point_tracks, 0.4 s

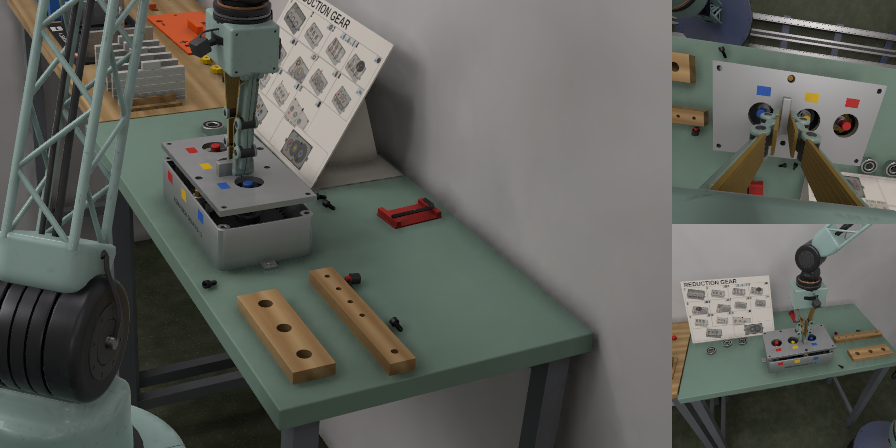R -158 -108 1783, -5 89 46, -43 -43 79, 13. Base. Camera 869, 5 -89 -46
0: (239.9, 88.6, 1.728)
1: (242.5, 161.4, 1.770)
2: (235.3, 153.6, 1.796)
base: (0.000, 0.000, 0.000)

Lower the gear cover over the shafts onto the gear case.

0: (239.7, 89.5, 1.724)
1: (240.0, 160.3, 1.774)
2: (235.6, 155.3, 1.789)
